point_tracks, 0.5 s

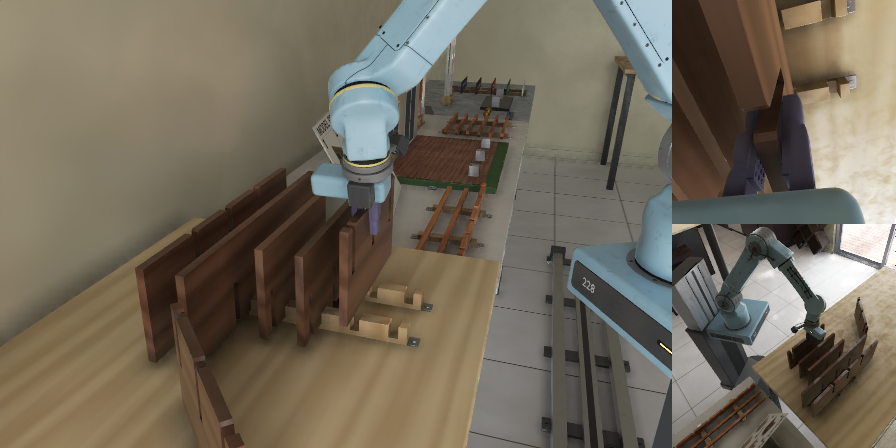R 50 1 839, 9 80 60, 94 13 -31, 11. Base. Camera 482, 0 -92 -39
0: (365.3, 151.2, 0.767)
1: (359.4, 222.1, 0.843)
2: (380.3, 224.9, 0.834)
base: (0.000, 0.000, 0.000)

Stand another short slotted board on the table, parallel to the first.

0: (366.9, 156.8, 0.728)
1: (362.2, 230.8, 0.803)
2: (376.8, 232.2, 0.799)
